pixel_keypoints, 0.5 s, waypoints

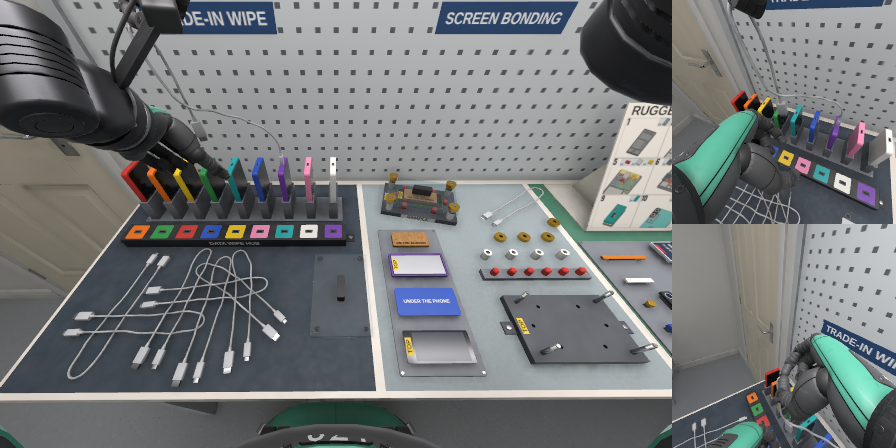R -246 -238 298, -58 69 43, -63 -71 30, 0, tips 17 40 107, 19 53 108, 6 45 65, -10 42 57, -22 41 52. L -195 -94 388, 37 37 85, 69 51 -52, 26, tips 15 -19 124, 15 -75 125, 6 -44 74, -10 -40 66, -22 -39 60. Base. Head 0 43. Camera 488, 0 -67 -74

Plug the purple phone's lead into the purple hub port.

R325090500302215498295201503t501505497i501495497m500499500r500499501l500500500 L168259421293379397299359409t500500500i500500500r500500500l500500500 B500500500
